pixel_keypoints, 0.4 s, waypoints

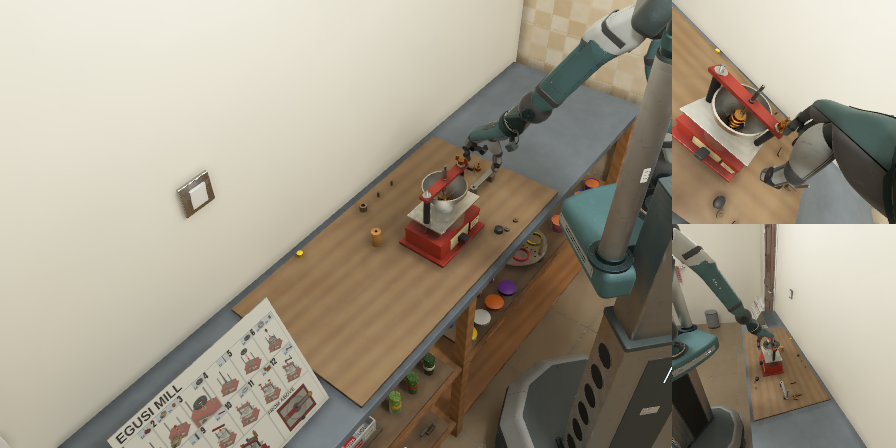R 375 -159 1702, 8 70 71, -78 -40 48, 42, tips 16 8 124, 14 86 125, 6 44 74. Base. Camera 1378, -8 -70 -71

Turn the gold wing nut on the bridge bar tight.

R641356497648416498629407496t500500500i502495500m500500500 B500500500
